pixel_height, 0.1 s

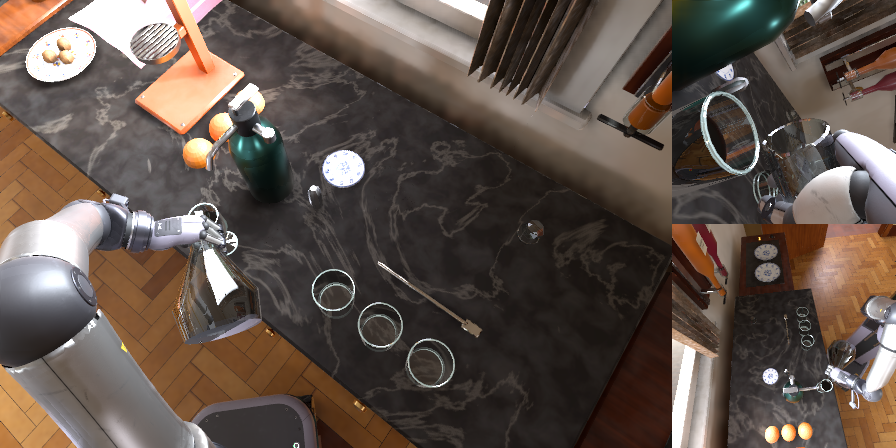R -256 698 260, 31 93 -17, 92 -25 30, 2, tips 14 32 102, 18 52 103, 4 41 103, -9 52 100. Camera 830, -6 92 39, 100 6 0

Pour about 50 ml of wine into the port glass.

R216240144514501504498t499520491i500495499m500497498r499494497
